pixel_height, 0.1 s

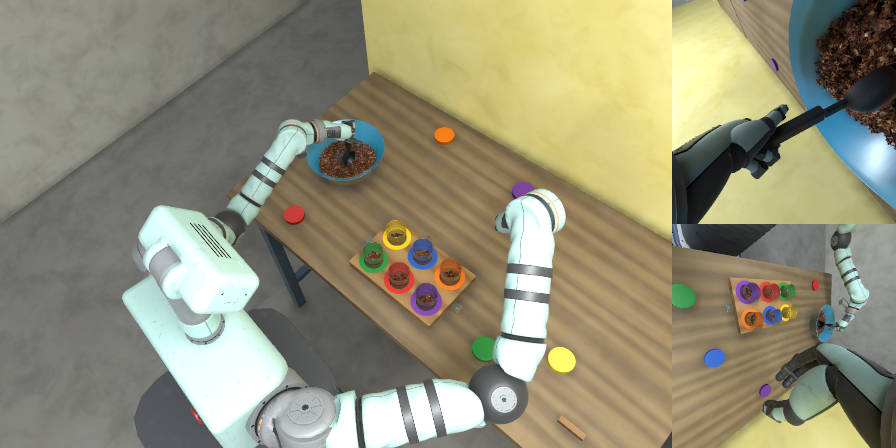R 247 964 578, 60 77 24, -74 41 52, 26, tips 13 20 104, 17 59 105, 4 59 105. L -109 1142 1077, 34 38 86, -93 -1 37, 0, tips 55 -80 66, 19 -34 51, 4 -35 46. Base. Camera 1292, -11 83 54, 99 13 0

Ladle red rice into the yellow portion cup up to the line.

R525230328500500500499t500500500i500500500m500500500 L355123149495500495500t499500501i501498497m500496498 B500500500
